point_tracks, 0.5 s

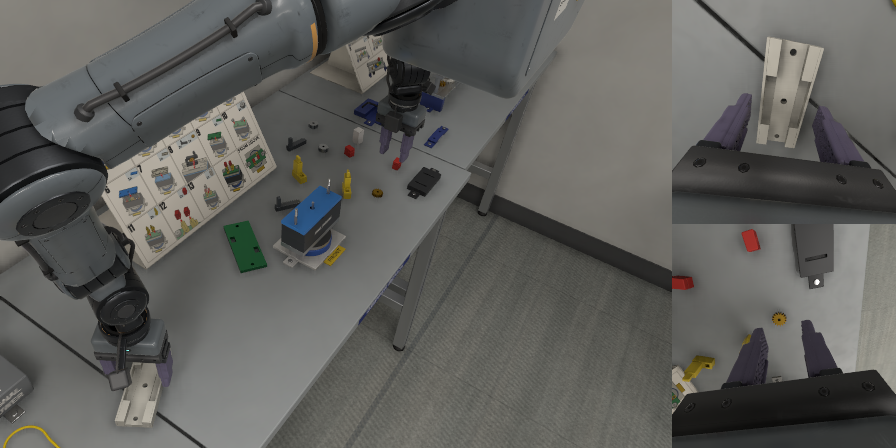R 133 -165 1253, -8 72 69, 84 42 -34, 40. L -313 241 888, -8 72 69, -100 -7 -4, 71. Base. Camera 858, 8 -72 -69
0: (401.9, 104.2, 1.170)
1: (382.0, 145.2, 1.263)
2: (405.1, 155.1, 1.243)
10: (126.8, 329.4, 0.805)
11: (111.7, 371.2, 0.886)
12: (168.6, 374.6, 0.890)
base: (0.000, 0.000, 0.000)

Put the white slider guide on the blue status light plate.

10: (130.6, 340.4, 0.825)
11: (115.5, 380.5, 0.906)
12: (171.2, 383.3, 0.911)
